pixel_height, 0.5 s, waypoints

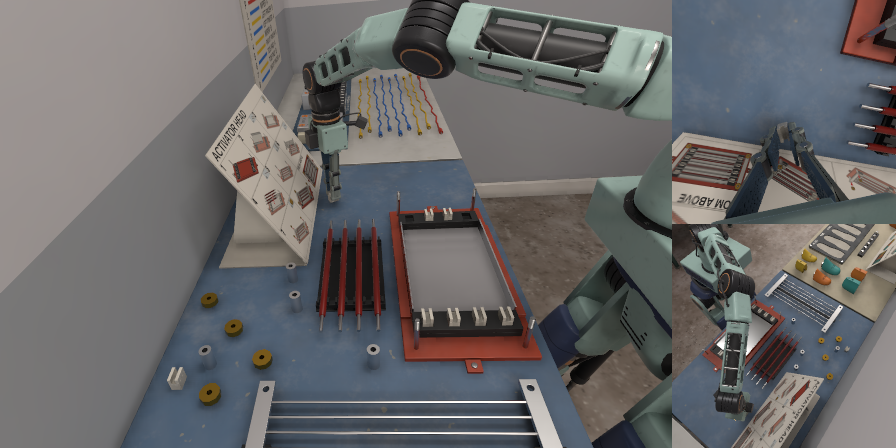R -49 523 896, 0 100 0, 40 0 -92, 16. Base. Camera 564, -5 57 82, 100 8 0

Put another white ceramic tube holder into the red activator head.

R346171091500473500492 B500500500
